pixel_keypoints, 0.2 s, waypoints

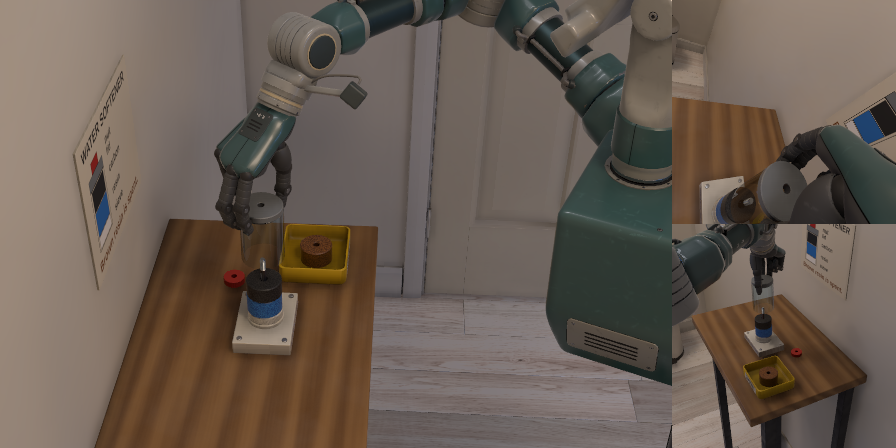R -98 -16 1335, 1 80 60, -67 45 -59, 51, tips 15 12 124, 24 78 125, 6 78 125, -10 42 57, -22 41 51. Base. Camera 985, 0 -80 -60

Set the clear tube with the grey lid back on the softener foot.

R419385510439486506410515512t501518497i500492499m500491498r500500500l501500500
